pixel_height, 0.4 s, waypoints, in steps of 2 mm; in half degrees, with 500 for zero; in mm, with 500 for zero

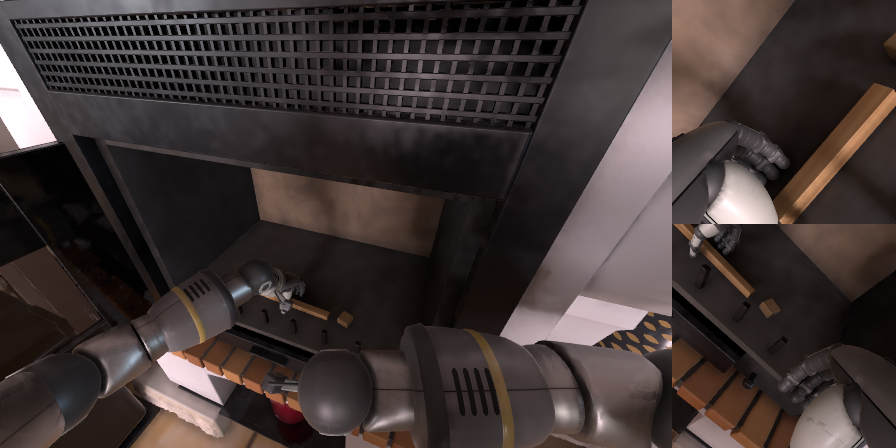R 13 472 199, -5 99 -13, 35 14 93, 58, tips 12 4 104, 18 75 105, 3 74 105, -11 74 103, -23 76 91. L -118 578 479, -6 100 3, -51 0 -86, 56, tips 13 -5 104, 17 -74 106, 3 -73 106, -11 -73 102, -23 -76 91. Camera 1206, 0 56 83, 100 0 0

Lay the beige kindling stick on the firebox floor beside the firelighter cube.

R343397367500500500499t501501499i500500500m500500500r500500500l500500500 L291298318500500500501t500501500i500500500m500499500r500499500l500500500
